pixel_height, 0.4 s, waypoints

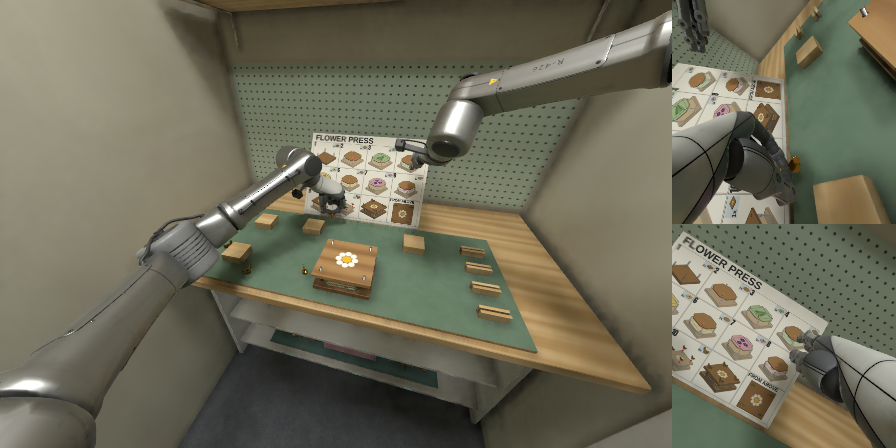R 218 268 587, -5 98 22, 27 -20 94, 38, tips 31 105 101, 28 155 104, 5 163 114, -19 156 106. L -16 402 667, -4 95 30, -99 0 -14, 0, tips 19 -45 122, 20 -60 124, 7 -47 69, -11 -45 61. Base. Head 1 34. Camera 455, 0 56 83, 100 0 0

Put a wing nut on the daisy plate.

R413185187500500500499t500500500i500500500m500503497r500500500 L331212087501444499500t501492497i501508496m500499499r500498500 B500500500
